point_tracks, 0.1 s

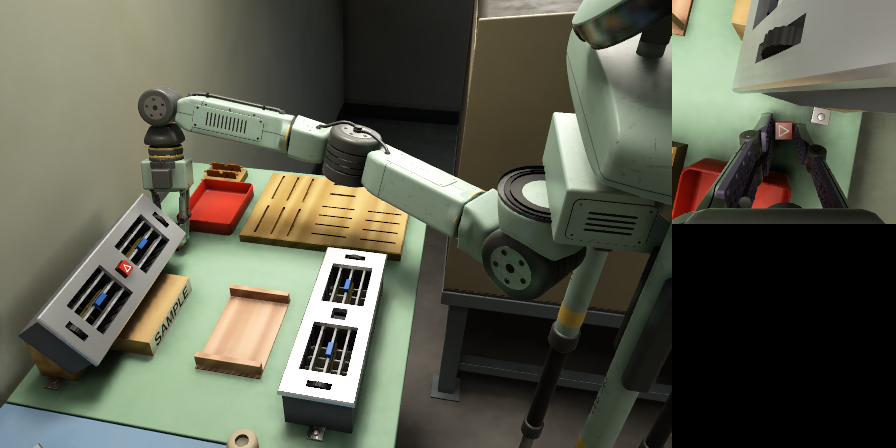R -318 19 1130, 1 96 28, -100 0 2, 25. Base. Camera 706, -2 -80 -61
0: (166.9, 172.4, 1.096)
1: (183.8, 232.8, 1.129)
2: (160.9, 232.9, 1.130)
base: (0.000, 0.000, 0.000)

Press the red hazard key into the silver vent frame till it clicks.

0: (166.9, 172.2, 1.096)
1: (177.4, 232.6, 1.130)
2: (167.1, 232.6, 1.130)
